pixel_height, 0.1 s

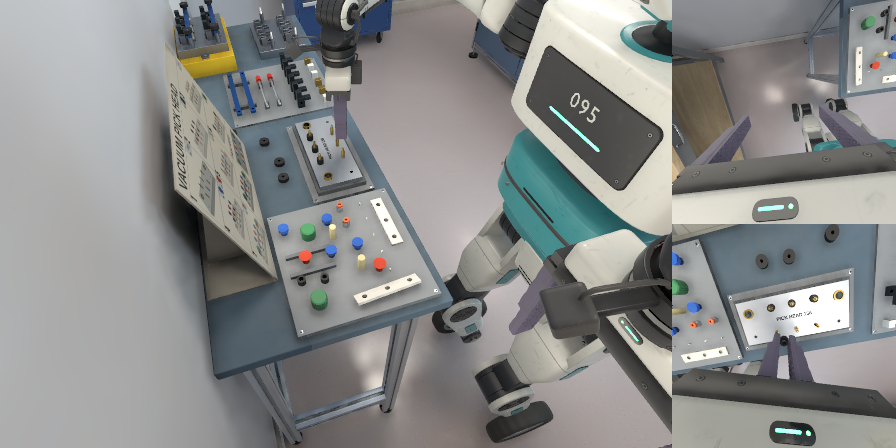R -11 570 725, 0 100 -1, 5 1 100, 15. L 204 404 114, 0 100 0, -30 0 95, 128. Base. Camera 653, -3 78 62, 100 4 0

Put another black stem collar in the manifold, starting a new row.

R333117082501500500494 L565388249500500500500 B500500500
